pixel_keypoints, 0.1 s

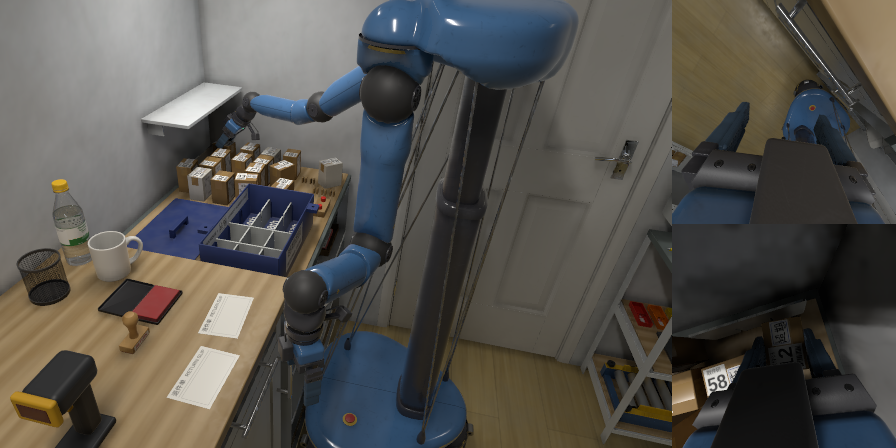R -436 -318 1829, -60 55 58, 33 -49 81, 55. L -66 306 932, -6 84 53, -38 -51 77, 94. Base. Camera 1639, 6 -84 -53

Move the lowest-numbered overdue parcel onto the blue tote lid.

R404340494385375496393366491 L467663500
